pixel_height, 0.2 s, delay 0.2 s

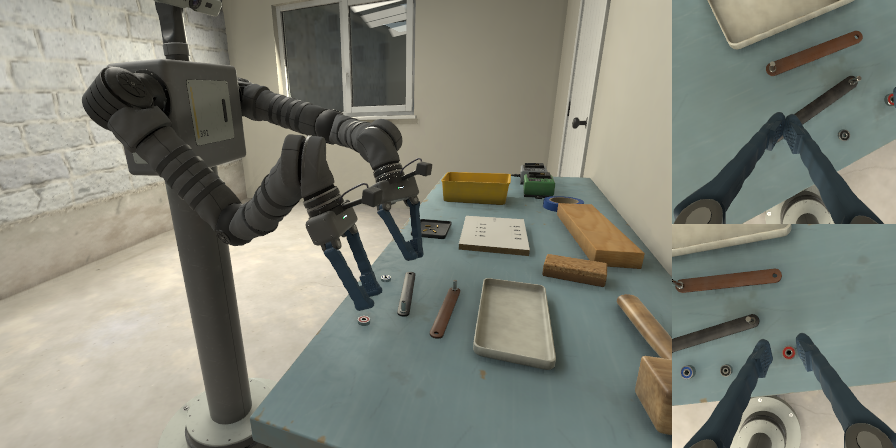R 38 327 589, 38 91 -16, -39 0 -92, 32. L 147 323 746, 24 89 -38, -85 0 -53, 0. Camera 382, -2 32 95, 100 5 0

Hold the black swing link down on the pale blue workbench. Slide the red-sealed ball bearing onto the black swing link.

R365298047500500500500 L412258048500499500501
